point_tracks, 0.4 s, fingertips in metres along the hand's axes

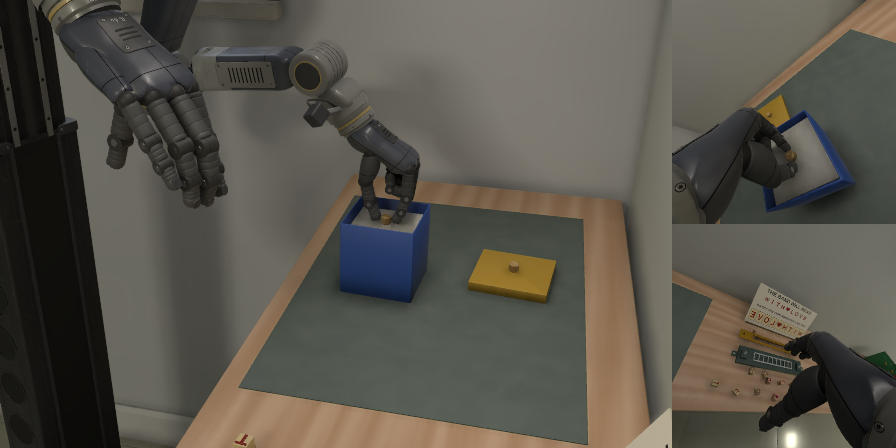R -151 -47 720, 0 90 43, 82 25 -51, 96, tips 15 -12 123, 21 106 124, 4 106 125, -13 107 122, -28 104 102. L 79 -15 1224, 0 91 41, -96 -12 25, 10, tips 15 -27 125, 16 -58 126, 6 -45 65, -10 -42 58, -22 -41 52. Base. Camera 625, 0 -90 -43
0: (148.7, 31.5, 0.668)
1: (116.1, 155.7, 0.750)
2: (211.7, 184.1, 0.691)
3 thumb: (0.015, -0.012, 0.123)
4 index: (0.021, 0.106, 0.124)
5 middle: (0.004, 0.106, 0.125)
6 ring: (-0.013, 0.107, 0.122)
7 little: (-0.028, 0.104, 0.102)
10: (391.0, 135.3, 1.174)
11: (378.6, 211.4, 1.227)
12: (398.2, 213.7, 1.220)
13 thumb: (0.015, -0.027, 0.125)
14 index: (0.016, -0.058, 0.126)
15 middle: (0.006, -0.045, 0.065)
16 ring: (-0.010, -0.042, 0.058)
17 little: (-0.022, -0.041, 0.052)
base: (0.000, 0.000, 0.000)

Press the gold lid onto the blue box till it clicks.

0: (148.8, 31.3, 0.669)
1: (116.2, 155.5, 0.750)
2: (211.7, 183.8, 0.691)
10: (391.0, 135.3, 1.174)
11: (374.4, 210.9, 1.229)
12: (402.5, 214.2, 1.218)
13 thumb: (0.015, -0.020, 0.125)
14 index: (0.015, -0.073, 0.125)
15 middle: (0.006, -0.044, 0.070)
16 ring: (-0.010, -0.040, 0.061)
17 little: (-0.021, -0.038, 0.057)
